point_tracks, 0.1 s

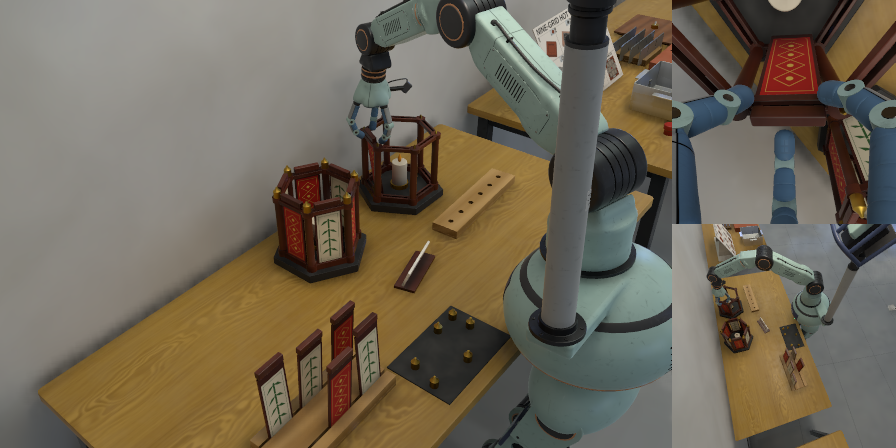R 86 -231 1781, -2 80 60, -23 58 -78, 48, tips 0 -35 146, 34 19 148, -19 12 144. Base. Camera 1069, -4 -81 -59
0: (371.6, 88.2, 1.708)
1: (371.6, 125.2, 1.807)
2: (366.3, 138.1, 1.755)
3: (0.000, -0.035, 0.146)
4: (0.034, 0.019, 0.148)
5: (-0.019, 0.012, 0.144)
base: (0.000, 0.000, 0.000)

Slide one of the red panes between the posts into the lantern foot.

0: (371.6, 86.5, 1.706)
1: (371.3, 123.8, 1.804)
2: (366.3, 136.1, 1.754)
3: (0.000, -0.036, 0.146)
4: (0.029, 0.016, 0.147)
5: (-0.019, 0.012, 0.145)
